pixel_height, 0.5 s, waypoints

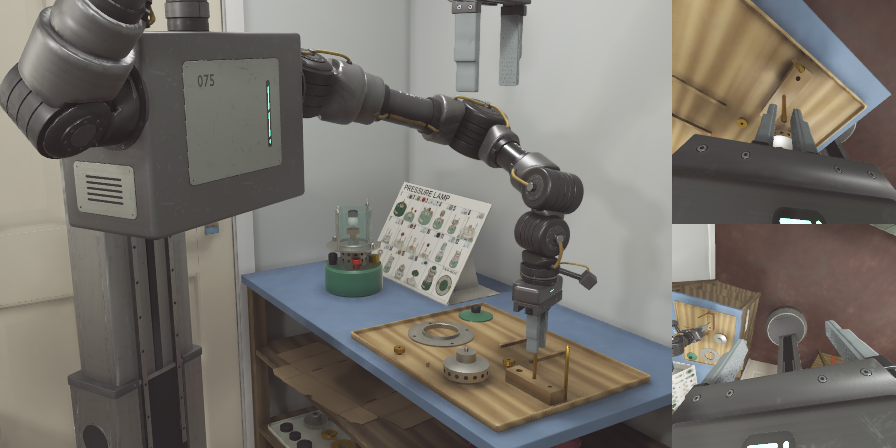R 158 33 784, 0 100 0, -53 0 -85, 110. L 360 538 1282, 0 100 0, -62 0 -79, 21. Base. Camera 639, 0 23 97, 100 2 0

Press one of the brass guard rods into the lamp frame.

R488076606 L535342101500500500479 B500500500
